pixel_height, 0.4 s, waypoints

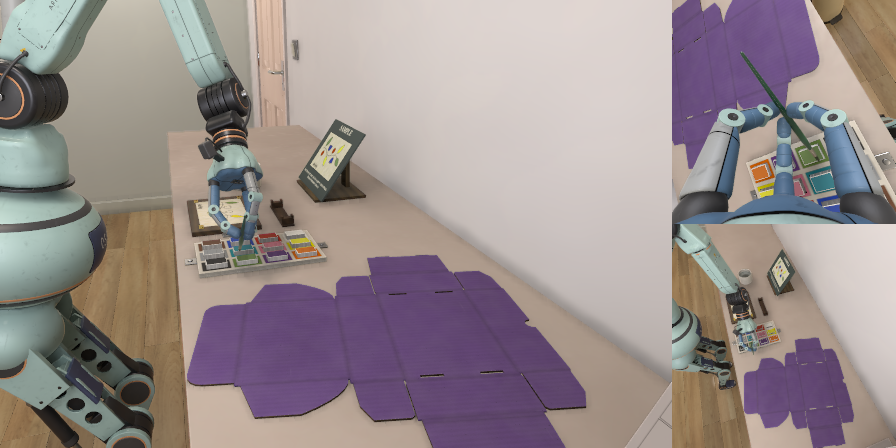R -156 318 821, 20 76 -62, -65 57 49, 10, tips 0 -13 146, 10 6 145, -12 7 147. Base. Camera 418, 0 35 94, 100 0 0

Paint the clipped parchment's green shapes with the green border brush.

R234209109500500500490t500501499i496498498m502501499 B500500500
